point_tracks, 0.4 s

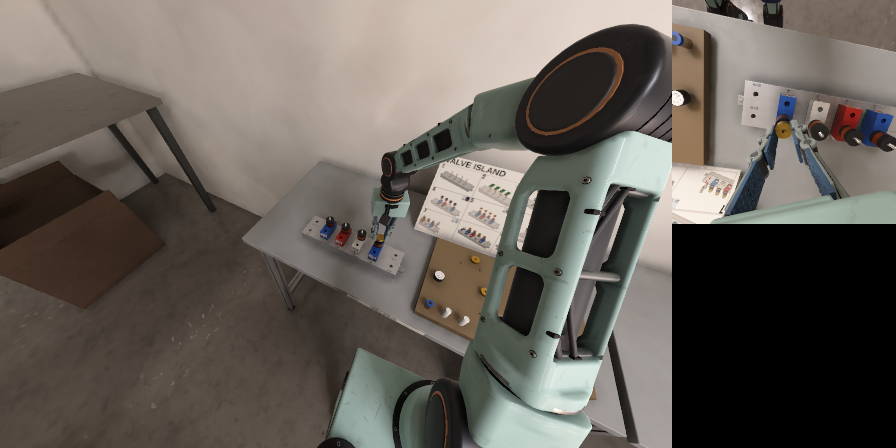R 149 36 747, 0 63 77, -100 -5 3, 24. Base. Head 24 50. Camera 694, 0 -64 -77
0: (386.3, 209.3, 0.654)
1: (386.4, 234.1, 0.746)
2: (373.1, 233.5, 0.748)
base: (0.000, 0.000, 0.000)
head: (0.413, 0.874)

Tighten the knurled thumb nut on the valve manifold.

0: (386.4, 209.3, 0.653)
1: (383.6, 237.5, 0.736)
2: (376.6, 230.8, 0.754)
